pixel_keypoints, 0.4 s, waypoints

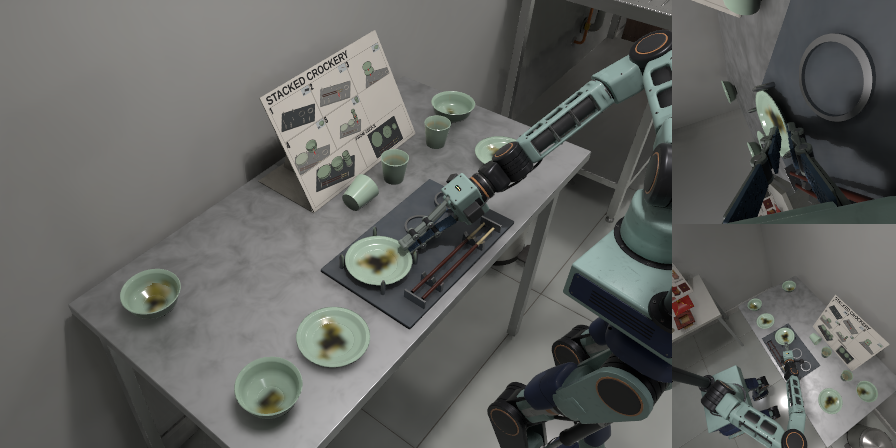R 164 42 1404, -77 63 9, 47 48 74, 13. Base. Camera 1041, -2 -73 -69

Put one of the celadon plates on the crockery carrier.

R625463502579510504584518500
